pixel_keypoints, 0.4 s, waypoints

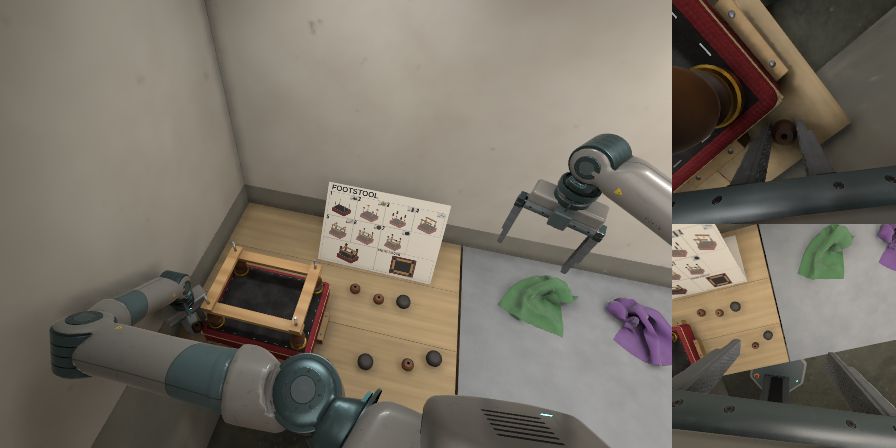R 433 59 828, -3 65 76, 82 45 -35, 128. L -447 332 1220, -3 65 76, -71 52 -47, 36. Base. Camera 1176, 3 -64 -76

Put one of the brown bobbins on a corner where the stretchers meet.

L346609454354641464359635451 B500500500
